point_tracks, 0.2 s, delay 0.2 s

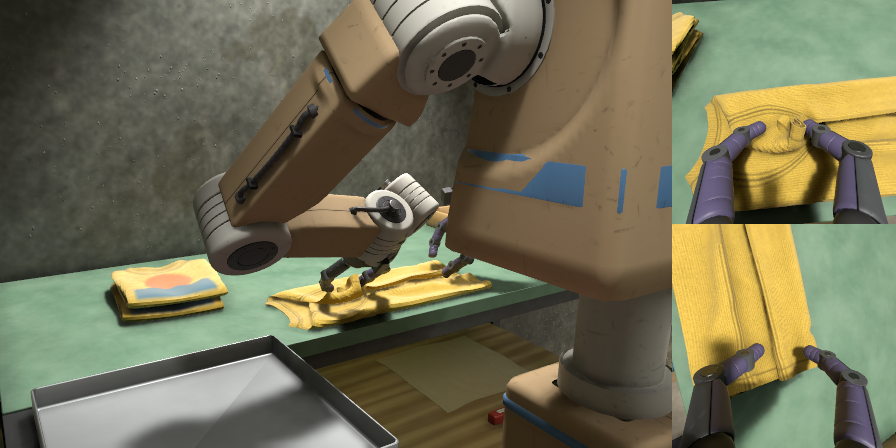R 199 68 1146, -47 80 37, -27 -53 81, 45, tips 0 -31 146, 0 30 147. L 17 100 1016, -34 53 77, 88 -11 46, 42, tips 0 29 146, 0 -29 147. Base. Camera 1175, 1 -97 -24
0: (475.6, 207.6, 1.102)
1: (447.5, 269.3, 1.120)
2: (433.5, 249.5, 1.172)
3: (0.000, -0.031, 0.146)
4: (0.000, 0.030, 0.147)
10: (373.1, 246.4, 0.923)
11: (360.8, 279.8, 1.030)
12: (328.8, 285.3, 1.002)
13: (0.000, 0.029, 0.146)
14: (0.000, -0.029, 0.147)
base: (0.000, 0.000, 0.000)

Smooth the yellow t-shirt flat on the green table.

0: (475.5, 207.6, 1.102)
1: (447.5, 269.3, 1.120)
2: (433.4, 249.4, 1.172)
3: (0.000, -0.032, 0.146)
4: (0.000, 0.031, 0.147)
10: (374.2, 242.2, 0.935)
11: (361.9, 275.6, 1.042)
12: (330.4, 281.0, 1.014)
